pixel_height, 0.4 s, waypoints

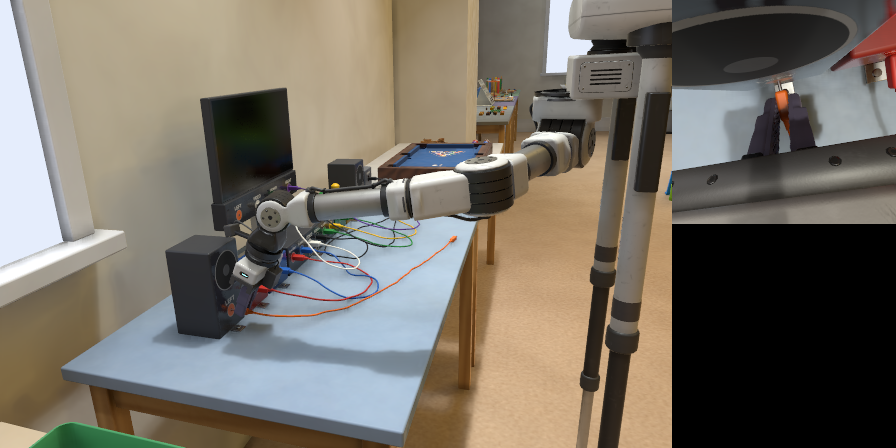R -210 449 942, -40 90 15, 34 0 94, 11. Base. Camera 500, -2 29 96, 100 6 0

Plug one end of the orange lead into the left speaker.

R234305052501500503489
